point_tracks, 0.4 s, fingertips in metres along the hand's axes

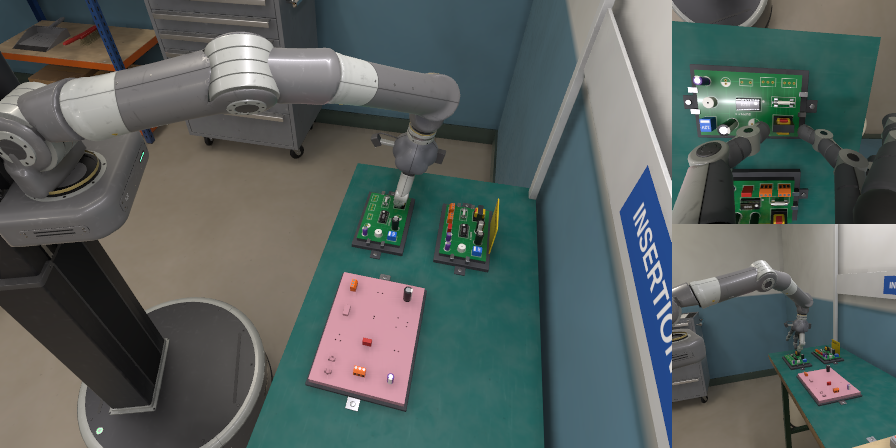R 163 -83 1086, -11 61 78, 28 -74 61, 37, tips 0 -32 176, 30 124 158, 0 29 178, -30 125 157. Camera 811, -4 -69 -73
0: (412.8, 154.0, 0.992)
1: (398.7, 197.7, 1.068)
2: (403.0, 181.7, 1.104)
3 thumb: (0.000, -0.032, 0.176)
4 index: (0.030, 0.124, 0.158)
5 middle: (0.000, 0.029, 0.178)
6 ring: (-0.030, 0.125, 0.157)

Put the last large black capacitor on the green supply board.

0: (414.2, 152.3, 0.977)
1: (398.4, 196.0, 1.055)
2: (404.4, 180.0, 1.090)
4 index: (0.030, 0.125, 0.157)
6 ring: (-0.030, 0.124, 0.158)
